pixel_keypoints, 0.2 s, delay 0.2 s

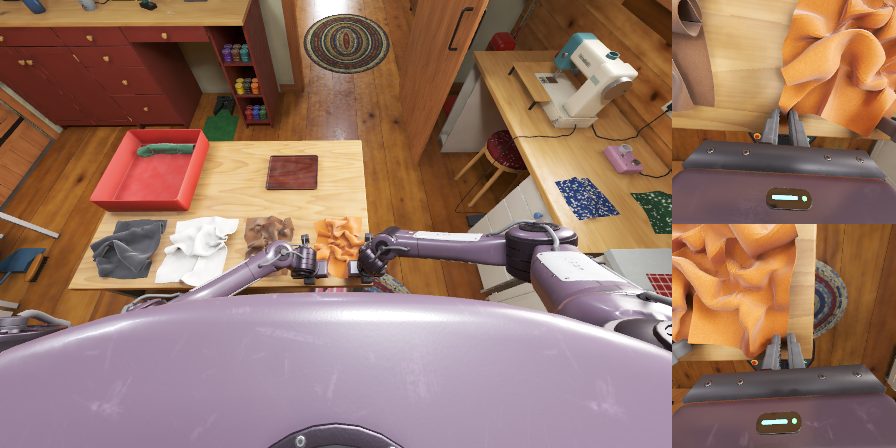R 88 176 840, -6 39 92, 100 -1 6, 9. L -76 180 839, 5 39 92, 100 -5 -3, 13. Base. Head 0 63. Camera 840, 0 -47 -89

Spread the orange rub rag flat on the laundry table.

R530563502522574502527574501 L472564501480575501474576501 B500500500
